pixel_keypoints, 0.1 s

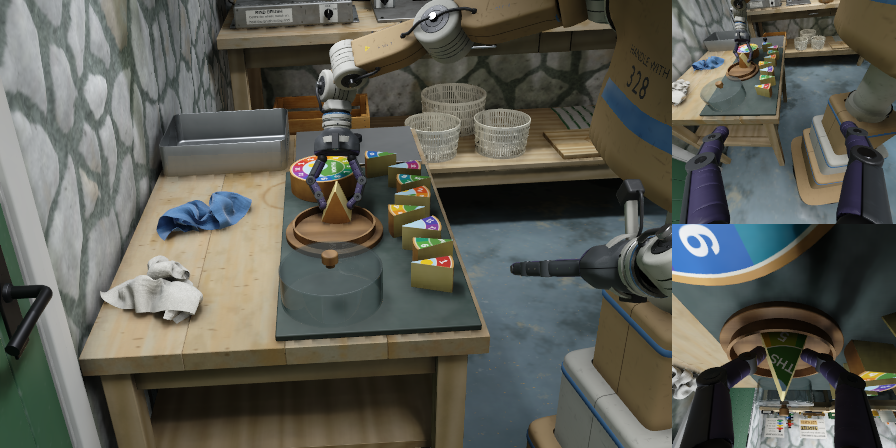R 2 -44 1452, 0 100 -7, 100 -1 -9, 39, tips 0 -28 146, 0 27 147. L 289 49 850, -8 5 100, 100 -5 8, 126, tips 0 75 146, 0 -74 147. Base. Camera 707, -4 -88 -47

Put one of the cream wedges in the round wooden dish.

R500378499490466499510466501t500507497i500487497 L792561500802555500683565500 B500500500
